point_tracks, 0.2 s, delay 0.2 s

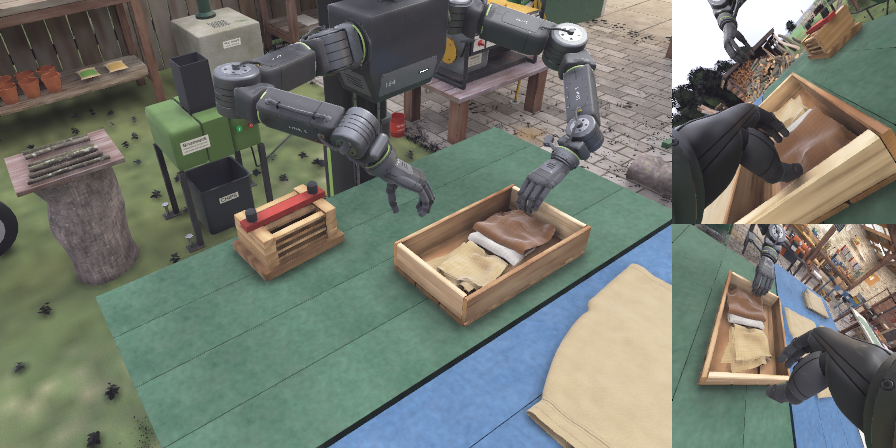R 141 -34 1072, 6 80 60, 100 -7 -1, 34, tips 12 16 105, 18 62 105, 4 63 105, -10 63 102, -23 65 92. L 458 -47 1292, -18 87 46, 81 -13 57, 40, tips 12 -13 104, 18 -65 105, 3 -65 105, -11 -66 103, -23 -67 92. Base. Camera 858, -6 -80 -60
0: (407.9, 152.5, 1.000)
1: (393.1, 206.7, 1.073)
2: (420.4, 204.9, 1.072)
3: (0.012, 0.016, 0.105)
4: (0.018, 0.062, 0.105)
5: (0.004, 0.063, 0.105)
6: (-0.010, 0.063, 0.102)
7: (-0.023, 0.065, 0.092)
10: (546.0, 156.3, 1.237)
11: (535.8, 201.9, 1.309)
12: (520.3, 204.8, 1.275)
13: (0.012, -0.013, 0.104)
14: (0.018, -0.065, 0.105)
15: (0.003, -0.065, 0.105)
16: (-0.011, -0.066, 0.103)
17: (-0.023, -0.067, 0.092)
base: (0.000, 0.000, 0.000)

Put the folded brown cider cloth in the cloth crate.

0: (407.9, 152.4, 1.000)
1: (393.1, 206.7, 1.072)
2: (420.4, 204.9, 1.072)
10: (549.2, 142.1, 1.215)
11: (542.3, 187.4, 1.293)
12: (525.0, 192.3, 1.259)
13: (0.012, -0.011, 0.104)
14: (0.018, -0.067, 0.105)
15: (0.003, -0.067, 0.105)
16: (-0.011, -0.068, 0.103)
17: (-0.023, -0.069, 0.092)
